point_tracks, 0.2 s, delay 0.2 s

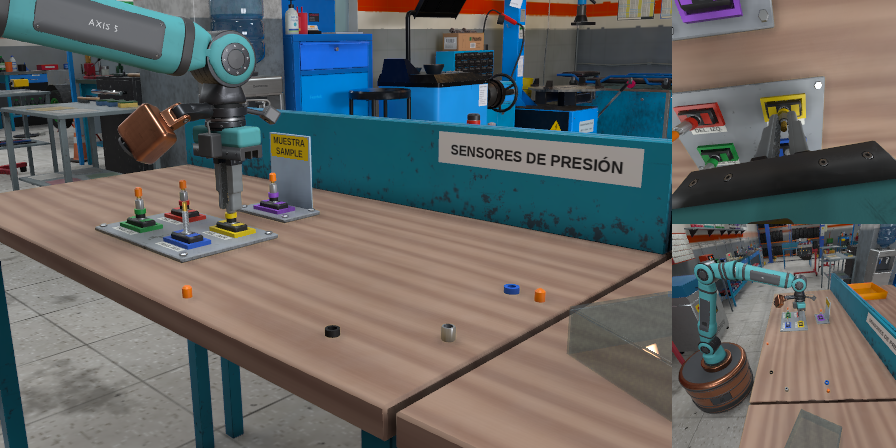R -170 -36 1112, 2 97 25, 78 14 -61, 12. Camera 296, -2 -97 -25
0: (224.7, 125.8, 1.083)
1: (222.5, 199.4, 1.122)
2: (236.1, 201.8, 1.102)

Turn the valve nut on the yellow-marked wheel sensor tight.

0: (224.6, 126.1, 1.083)
1: (219.3, 199.0, 1.127)
2: (238.8, 202.7, 1.098)
